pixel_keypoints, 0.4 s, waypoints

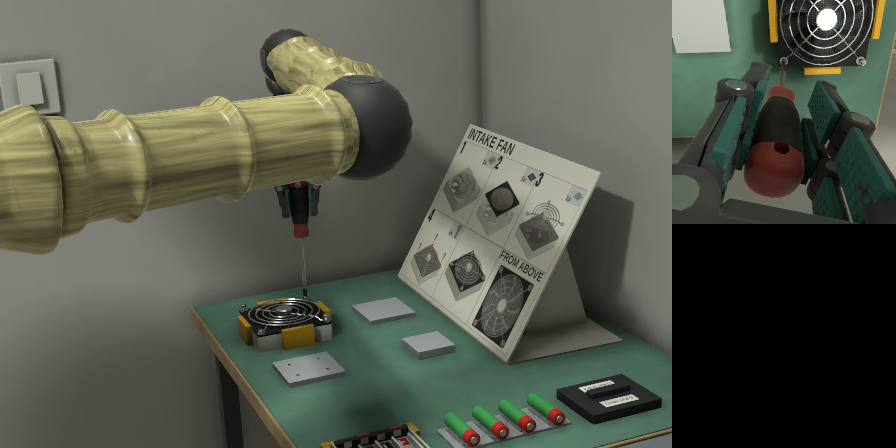R -59 -35 1673, 6 96 29, -100 7 -2, 31. Base. Camera 631, -6 -96 -28

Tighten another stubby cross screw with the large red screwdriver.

R455357501464468496455467504 B500500500
